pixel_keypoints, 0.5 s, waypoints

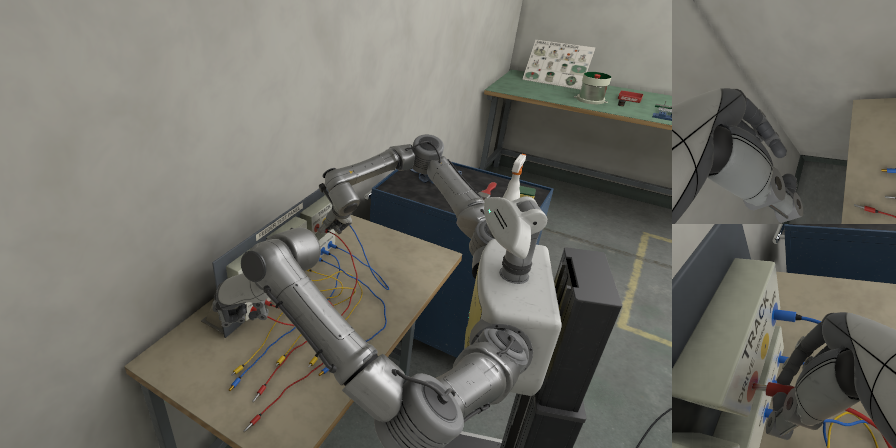R -40 26 1747, -59 63 51, 57 -12 81, 1, tips 18 37 121, 21 60 123, 7 49 68, -11 46 61. L -186 189 1010, -2 73 68, 100 -2 5, 10, tips 17 -32 122, 18 -70 124, 7 -47 80, -11 -43 71. Base. Camera 1171, 1 -84 -54

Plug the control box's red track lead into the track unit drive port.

R502474507481508509482507504t503530486i505472480m500500500r500500499 L400580500413639500401639500t500500500i500500500m500500500r500500501 B500500500
